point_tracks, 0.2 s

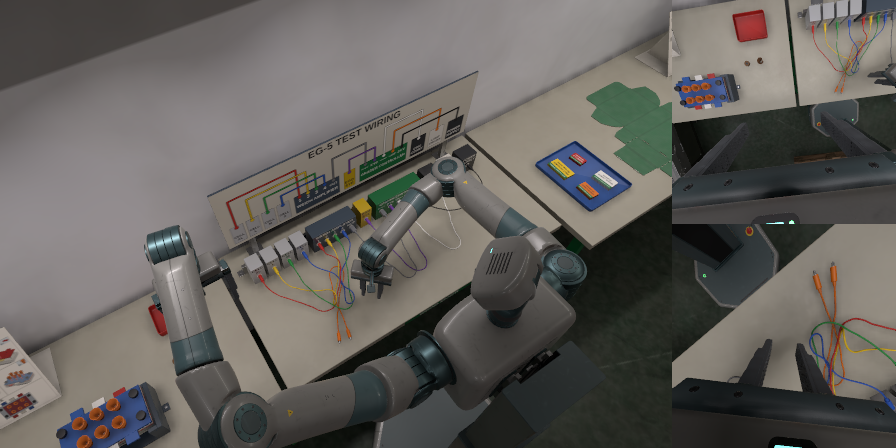R 120 232 1568, 5 57 82, -97 -17 17, 42. L -295 192 1065, 4 57 82, 85 -45 28, 128. Base. Camera 1513, -4 -57 -82
0: (371.2, 274.7, 1.469)
1: (379.7, 293.5, 1.562)
2: (361.6, 289.9, 1.573)
10: (190.6, 282.2, 0.967)
11: (235.3, 291.0, 1.086)
12: (175.5, 323.4, 1.045)
base: (0.000, 0.000, 0.000)

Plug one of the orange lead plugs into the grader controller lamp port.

0: (357.1, 291.3, 1.438)
1: (366.6, 307.4, 1.536)
2: (347.8, 307.7, 1.537)
10: (190.6, 282.2, 0.967)
11: (235.3, 290.9, 1.086)
12: (175.6, 323.4, 1.045)
